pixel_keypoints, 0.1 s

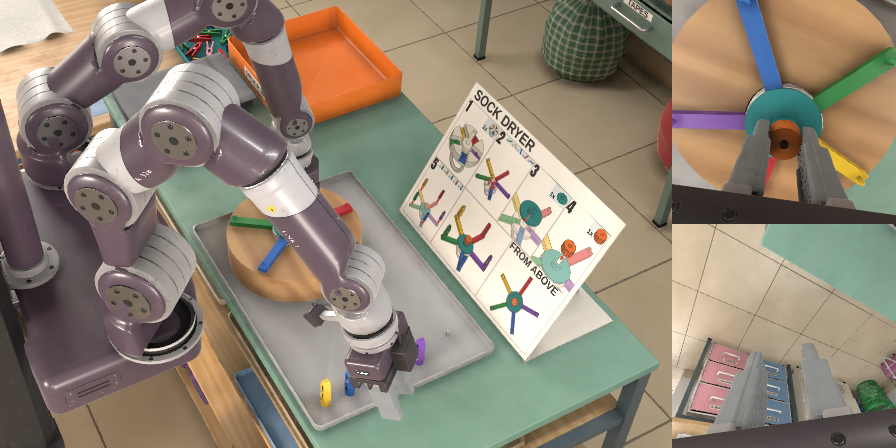R 79 229 1326, 26 74 62, 38 -67 64, 33. L -77 -23 1832, -2 71 70, -60 -57 56, 27. Base. Camera 2247, 1 -71 -71

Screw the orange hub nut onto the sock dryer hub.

R537666500 L456406500456474497457486503 B500500500
